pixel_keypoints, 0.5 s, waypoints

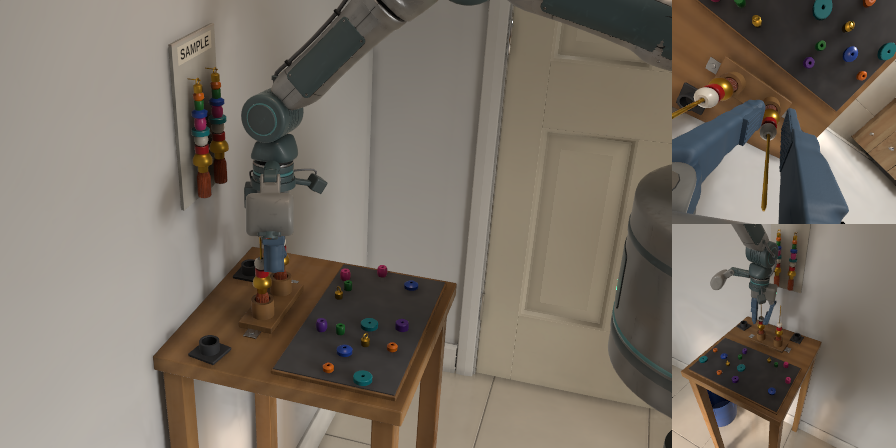R -100 64 1394, -2 93 37, 2 37 -93, 25. Base. Camera 1609, 1 -89 -45

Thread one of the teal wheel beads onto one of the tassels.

R524499500522593499523613495 B500500500
